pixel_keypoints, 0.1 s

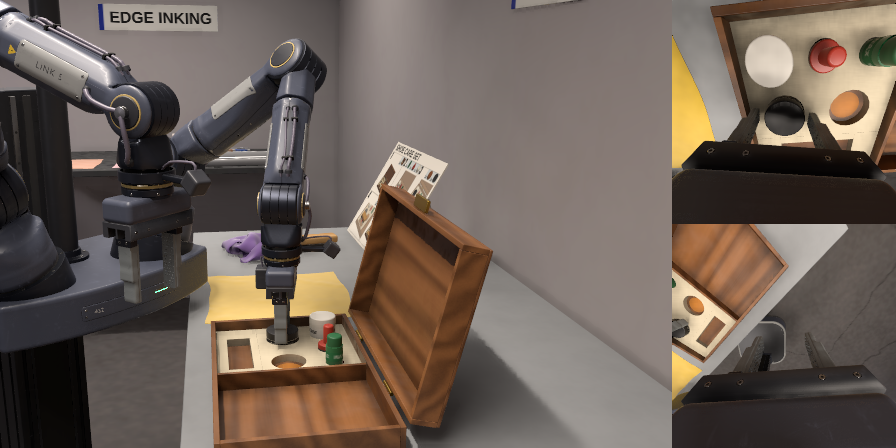R -236 79 906, -1 97 24, -49 20 -85, 59. L -95 184 1246, -1 97 24, 1 24 -97, 69. Base. Camera 1366, 1 -97 -24

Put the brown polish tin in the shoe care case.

R312454500 L445536495444647495448620495 B500500500
